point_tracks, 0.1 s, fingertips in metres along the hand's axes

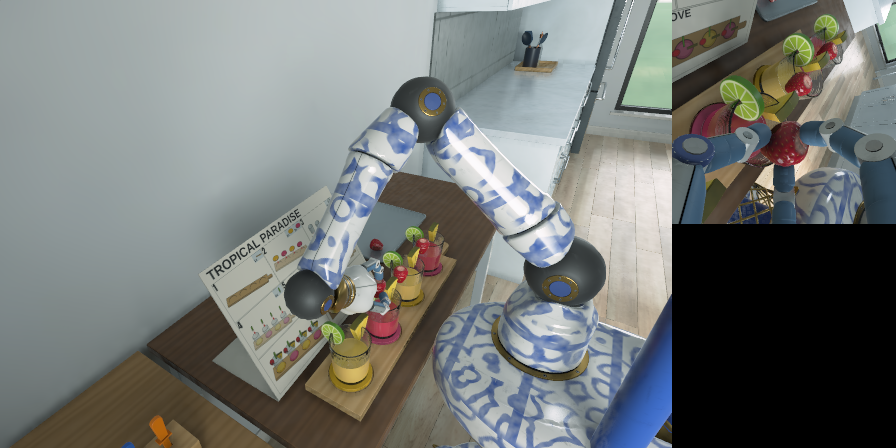R 81 131 782, 48 11 87, 86 -26 -44, 27, tips 0 -20 146, 20 11 146, -19 11 146. Base. Camera 691, -4 -85 -52
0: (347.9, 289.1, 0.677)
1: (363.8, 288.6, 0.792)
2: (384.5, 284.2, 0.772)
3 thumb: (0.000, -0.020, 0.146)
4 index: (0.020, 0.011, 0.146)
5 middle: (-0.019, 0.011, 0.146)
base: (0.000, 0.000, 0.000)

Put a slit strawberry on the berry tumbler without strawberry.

0: (345.9, 298.7, 0.678)
1: (364.9, 296.0, 0.790)
2: (379.1, 293.0, 0.776)
3 thumb: (0.000, -0.015, 0.144)
4 index: (0.014, 0.008, 0.144)
5 middle: (-0.013, 0.007, 0.144)
